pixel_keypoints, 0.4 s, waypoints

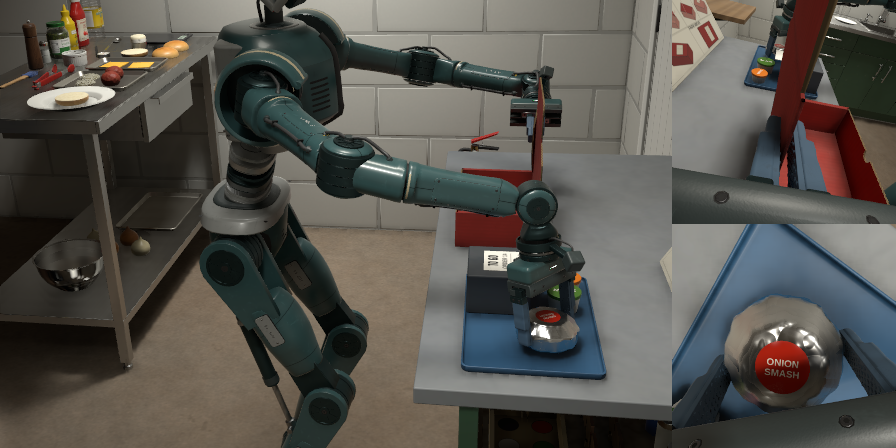R 340 165 1359, 15 95 27, -79 28 -54, 94. L 428 -189 1808, -19 62 -76, -98 -5 20, 8. Base. Camera 757, -4 -91 -41

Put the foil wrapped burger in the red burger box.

R704511487732600487688634488 L697326501692370501701370502 B500500500
